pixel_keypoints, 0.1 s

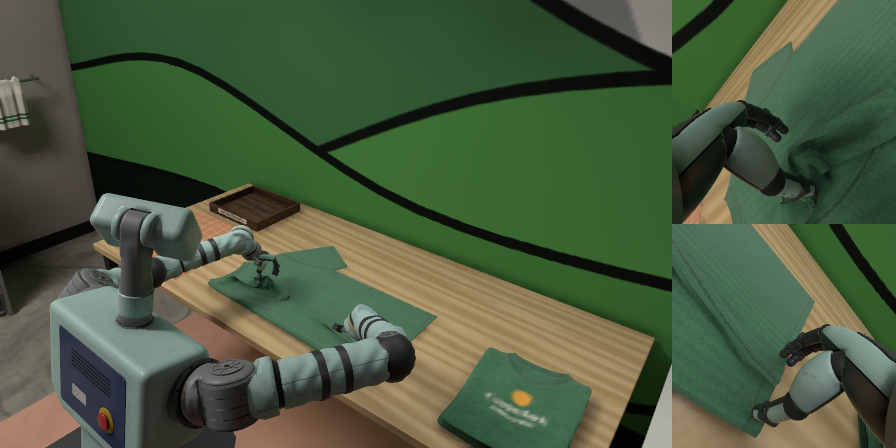R 110 361 1463, -3 89 46, 63 -34 70, 60, tips 13 3 104, 18 76 105, 3 74 105. L -228 176 1793, -3 89 46, -62 34 -70, 60, tips 13 -3 105, 18 -76 105, 3 -76 106. Base. Camera 1020, 3 -89 -45

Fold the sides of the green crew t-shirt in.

R542642500530708498549683502t500499500i501500500m500502500 L430529500421585498441568502t500500500i500499500m500499500 B500500500
